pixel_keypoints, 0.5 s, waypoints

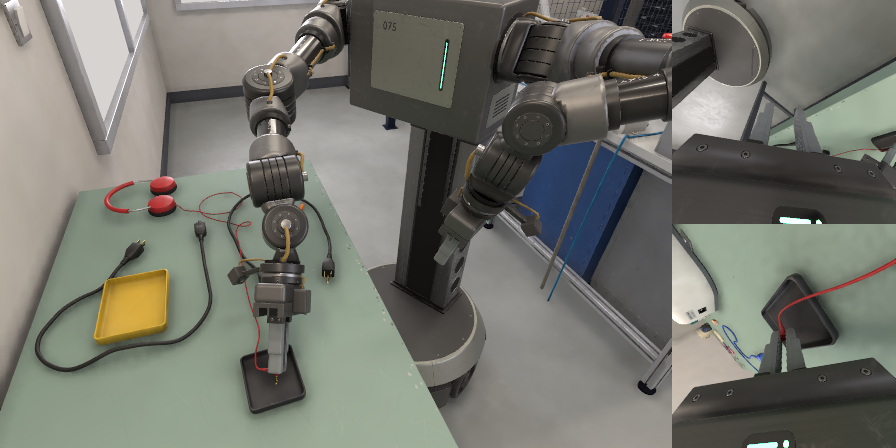R -89 213 645, -3 99 -14, 19 15 97, 8. L 199 50 761, -22 65 72, -64 46 -61, 29. Base. Camera 589, 0 -80 -59

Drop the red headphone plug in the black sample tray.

R445588500435711479446702519 L640471500603550500615530500 B500500500
